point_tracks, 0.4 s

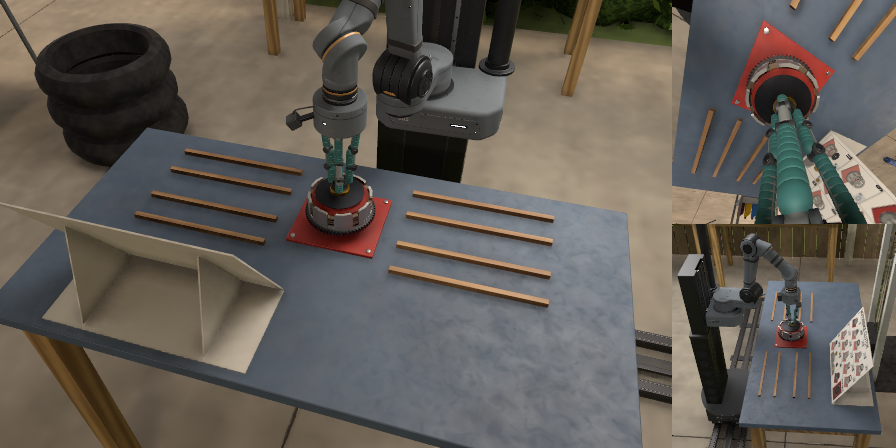R 8 -91 1189, 0 71 70, 82 40 -41, 26. Base. Camera 893, -2 -71 -70
0: (339.0, 130.9, 1.105)
1: (329.8, 174.9, 1.199)
2: (348.2, 183.0, 1.180)
base: (0.000, 0.000, 0.000)

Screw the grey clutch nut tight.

0: (339.0, 130.8, 1.105)
1: (327.8, 174.0, 1.201)
2: (350.2, 183.9, 1.178)
